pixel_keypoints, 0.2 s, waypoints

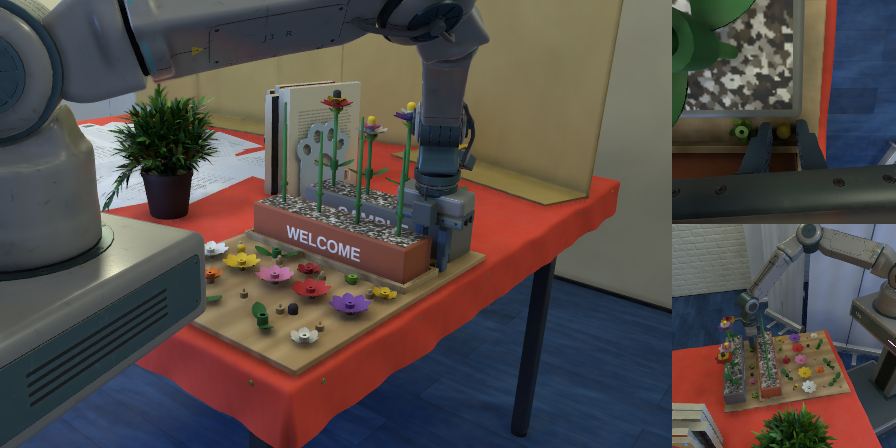R 151 58 1072, 0 91 40, 83 23 -52, 25. Base. Camera 442, 4 -94 -34

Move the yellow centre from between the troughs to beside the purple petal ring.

R598447500585548496602556503 B500500500
